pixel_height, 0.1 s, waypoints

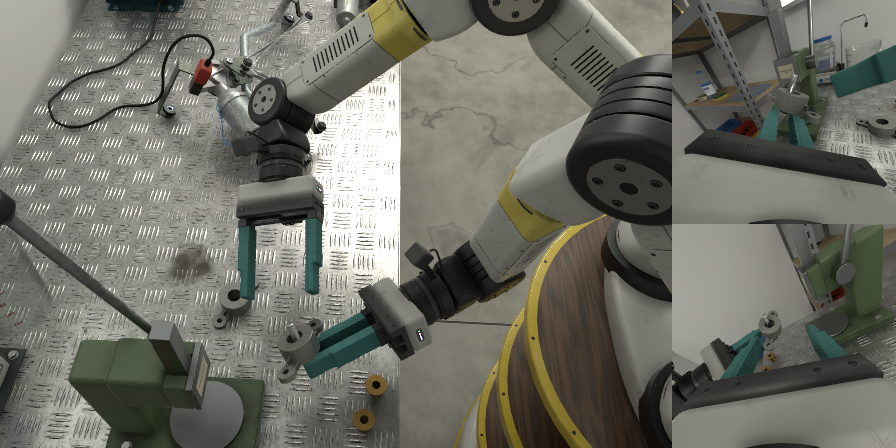R -85 688 413, 1 31 -95, -95 30 9, 80. L -42 718 324, -89 14 -44, -33 48 81, 18. Camera 848, -1 80 60, 100 2 0

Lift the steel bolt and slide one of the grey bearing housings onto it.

R264278133517520506501 L310359131500500501482
